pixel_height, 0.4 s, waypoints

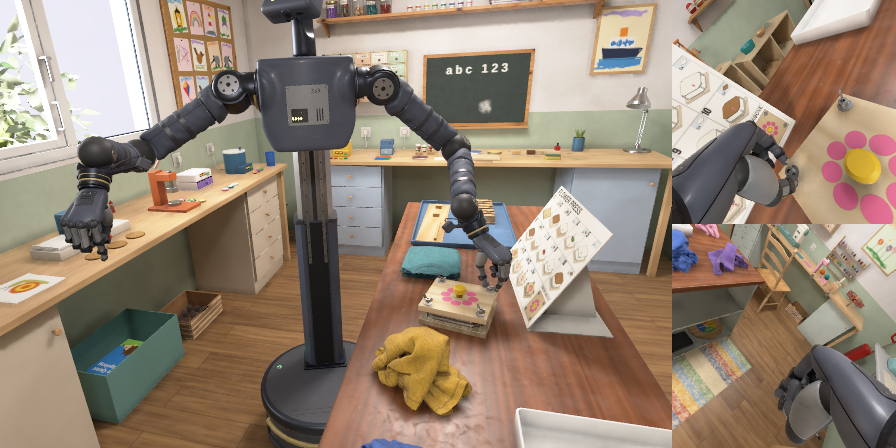R -502 334 805, -1 100 0, 6 0 -100, 0, tips 21 44 80, 17 48 125, 6 43 74, -10 40 66, -22 39 60. L 393 556 1014, -1 100 0, -66 0 75, 7, tips 16 -31 124, 15 -63 126, 7 -44 74, -10 -40 66, -22 -39 60. Base. Camera 629, -2 34 94, 100 5 0

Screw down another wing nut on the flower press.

R102254294t500500500i500500500m500500500r500499501l500500500 L489284072505592485496t499497499i501504498m500500500r500500499l501500499 B500500500
